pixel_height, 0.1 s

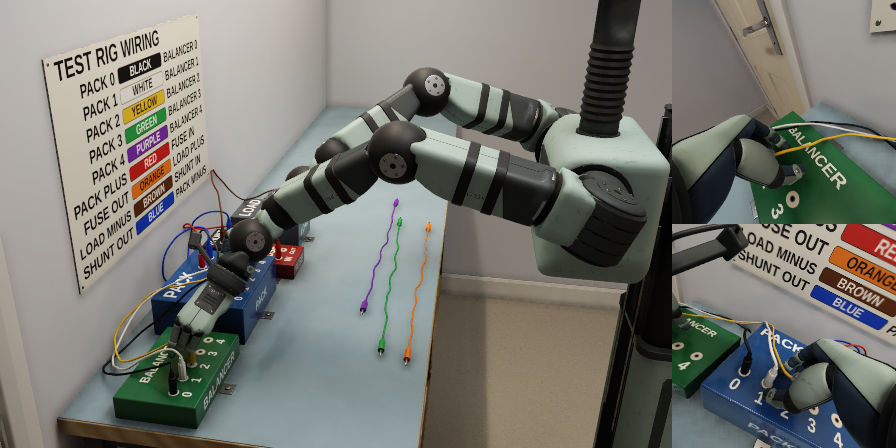R -175 579 1106, -14 90 -42, -96 -3 27, 13, tips 13 22 104, 12 57 105, 5 36 60, -8 34 55. L -245 610 919, -43 90 12, 28 0 96, 13, tips 13 -21 105, 13 -57 105, 6 -36 57, -9 -33 55. Base. Camera 678, 0 40 92, 100 -1 0

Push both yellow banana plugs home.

R237279085499500498501t500499500i500501500m500501505r500500501 L179353050501500499501t500500500i500499500m499500508r500500501 B500500500
